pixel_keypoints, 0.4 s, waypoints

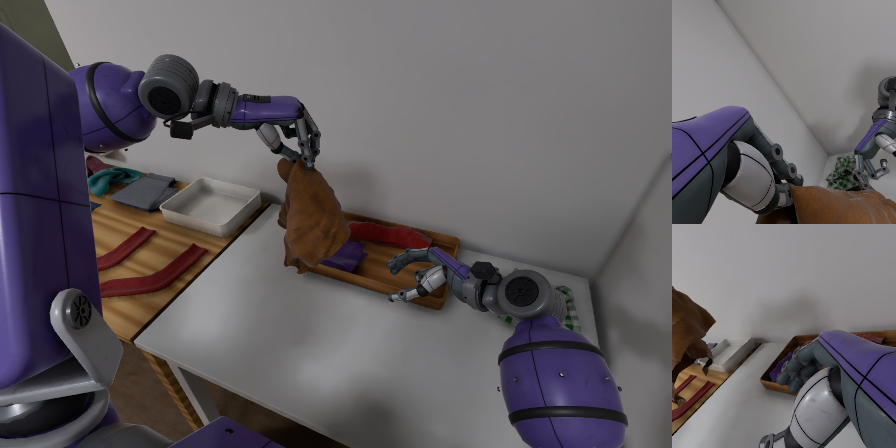R 108 102 630, -83 37 42, 12 -61 78, 54, tips 15 12 124, 24 82 125, 6 82 125, -10 40 66. L -46 -106 576, 48 64 60, -86 47 18, 0, tips 11 -37 125, 25 -45 124, 4 -49 126, -10 -44 55. Base. Camera 1468, -3 -79 -61

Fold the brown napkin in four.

R621549504555601505556557504t500500500i500500500r500500499 L426297486465398489475387489t507475490i495508496m501511494r500500500
